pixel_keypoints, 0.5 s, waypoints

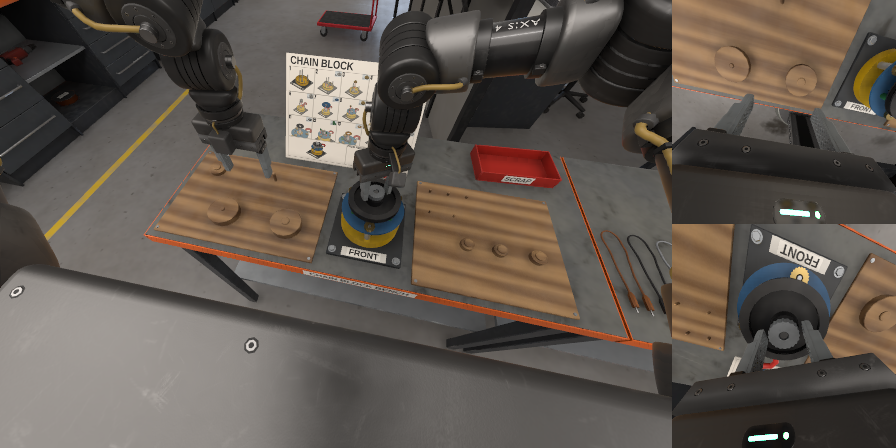R 95 -77 558, 0 52 85, -94 29 -17, 49. L -190 -121 510, 0 51 86, 98 19 -11, 80. Base. Camera 588, 0 -52 -86

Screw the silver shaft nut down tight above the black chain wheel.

R548392502547437515531464487 L390340500
